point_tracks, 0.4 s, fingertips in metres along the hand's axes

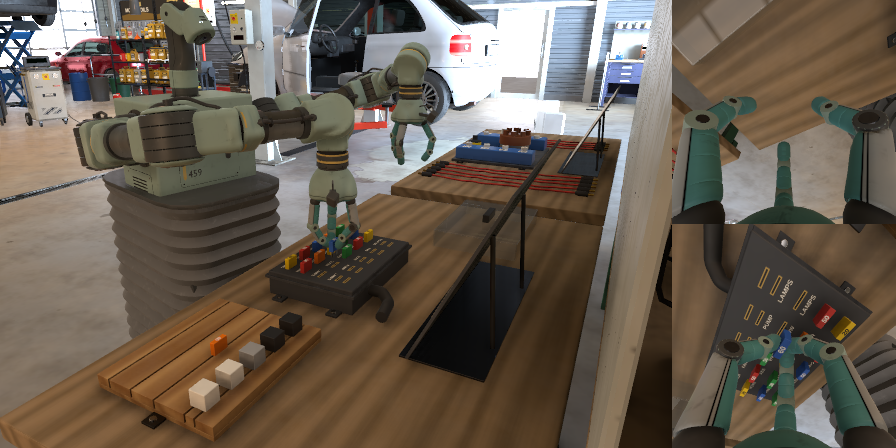R -6 34 994, 0 94 34, -87 -16 46, 3, tips 0 -12 145, 5 6 143, -4 6 144. L 190 -179 1341, 1 94 34, -49 30 -82, 71, tips 0 43 146, 37 -22 146, -37 -22 146. Base. Camera 1334, -1 -94 -34
0: (331.7, 181.2, 0.953)
1: (337.1, 241.6, 0.989)
2: (327.1, 239.5, 0.999)
3 thumb: (0.000, -0.012, 0.145)
4 index: (0.005, 0.006, 0.143)
5 middle: (-0.004, 0.006, 0.144)
10: (408.8, 109.0, 1.300)
11: (400.1, 158.6, 1.304)
12: (413.1, 152.0, 1.379)
13 thumb: (0.000, 0.043, 0.146)
14 index: (0.037, -0.022, 0.146)
15 middle: (-0.037, -0.022, 0.146)
base: (0.000, 0.000, 0.000)

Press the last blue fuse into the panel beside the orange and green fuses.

0: (332.4, 187.7, 0.960)
1: (347.6, 249.4, 0.986)
2: (318.8, 243.3, 1.016)
3 thumb: (0.000, 0.023, 0.117)
4 index: (-0.029, -0.018, 0.102)
5 middle: (0.031, -0.018, 0.099)
10: (408.7, 109.0, 1.300)
11: (400.0, 158.6, 1.304)
12: (413.0, 151.9, 1.378)
14 index: (0.038, -0.022, 0.146)
15 middle: (-0.038, -0.022, 0.146)
